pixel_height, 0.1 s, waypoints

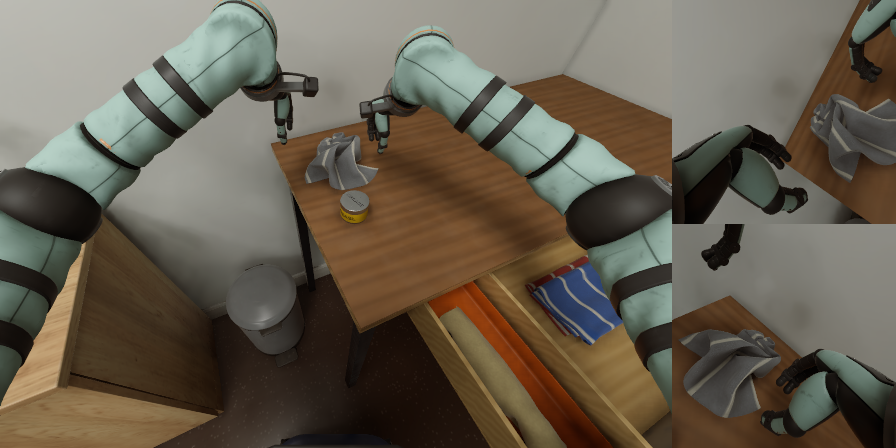R 85 313 477, 0 100 0, -20 0 98, 33, tips 13 17 104, 18 62 105, 3 62 105. L -98 278 460, -1 100 0, 0 0 -100, 35, tips 12 -16 104, 18 -63 105, 3 -63 105. Base. Head 0 36. Camera 530, 0 77 64, 100 0 0

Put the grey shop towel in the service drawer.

R371149185501484500491t500507499i500494499m500497499 L284130252500500500499t500500500i500500500m500500500 B501500500 E499500
